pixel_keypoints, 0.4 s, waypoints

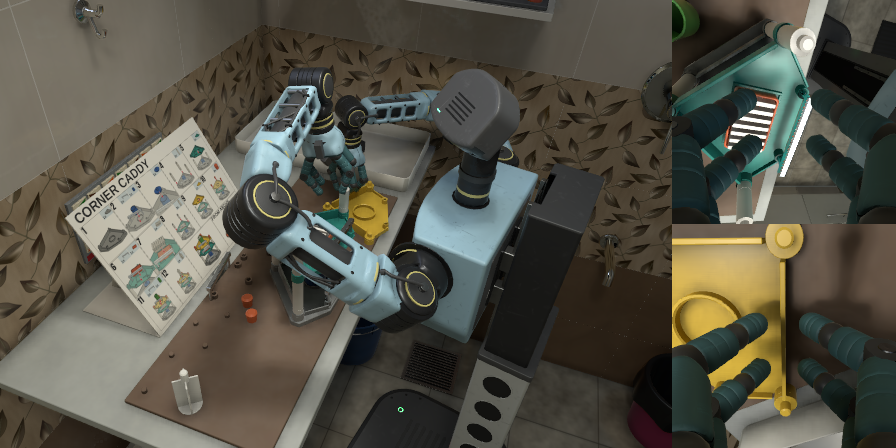R 29 -101 1469, -4 78 62, -67 -48 57, 20, tips 19 -18 131, 19 18 131, -19 18 131, -19 -18 131. L -9 -84 1133, 16 77 62, 98 -5 -20, 35, tips 19 25 131, 19 -26 131, -19 -24 131, -19 25 131. Base. Camera 904, 4 -78 -63

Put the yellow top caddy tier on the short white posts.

R512385499516449498504437501t500500500i500500501m500500500r500500500 L431427411449501426425507410t500500500i500500500m500499501r500500500 B500500500
